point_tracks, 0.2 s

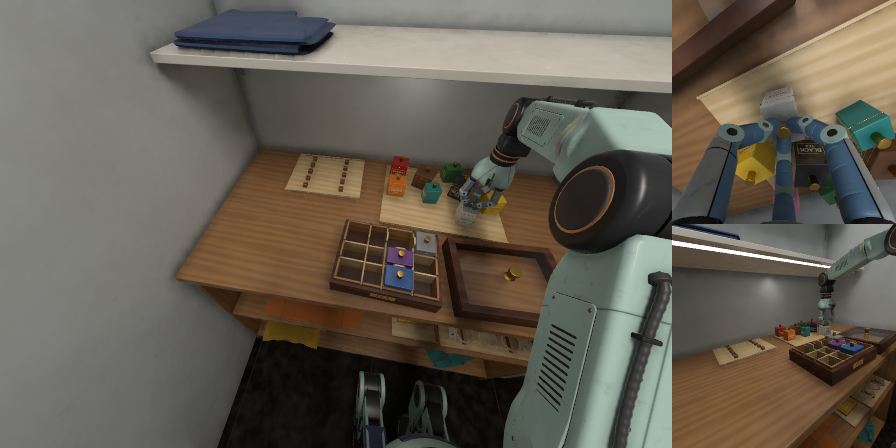R 405 -64 665, 0 62 78, -39 -72 57, 8, tips 0 -13 146, 11 6 146, -10 6 146. Base. Camera 560, 0 -62 -78
0: (494.2, 168.7, 0.571)
1: (475.2, 204.8, 0.657)
2: (468.1, 198.5, 0.673)
3: (0.000, -0.013, 0.146)
4: (0.011, 0.006, 0.146)
5: (-0.010, 0.006, 0.146)
base: (0.000, 0.000, 0.000)

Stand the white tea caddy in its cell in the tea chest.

0: (497.5, 169.4, 0.556)
1: (476.2, 204.2, 0.647)
2: (471.2, 199.5, 0.658)
3: (0.000, -0.004, 0.141)
4: (-0.002, -0.001, 0.138)
5: (0.002, -0.001, 0.138)
